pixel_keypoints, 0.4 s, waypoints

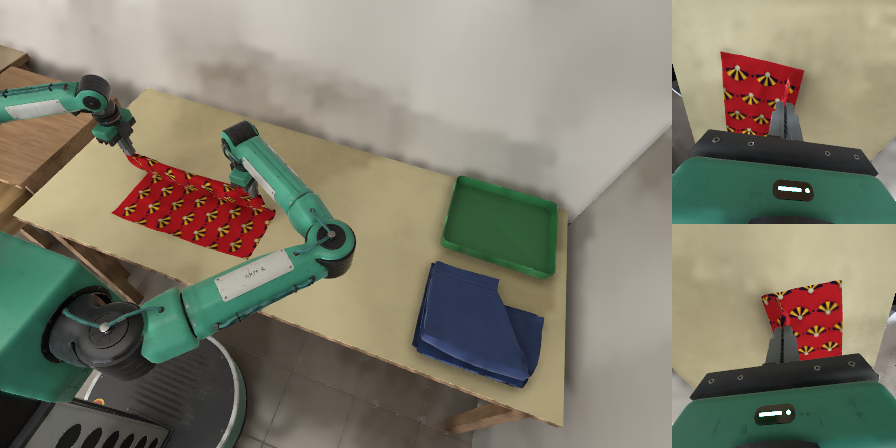R -241 -93 1073, -4 56 83, -37 76 -53, 2. L -637 -227 1133, -3 55 84, 31 -79 53, 2. Base. Camera 1006, 4 -55 -84

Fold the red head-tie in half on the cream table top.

R408414496417452495415457500 L273348496294390495291395500 B500500500
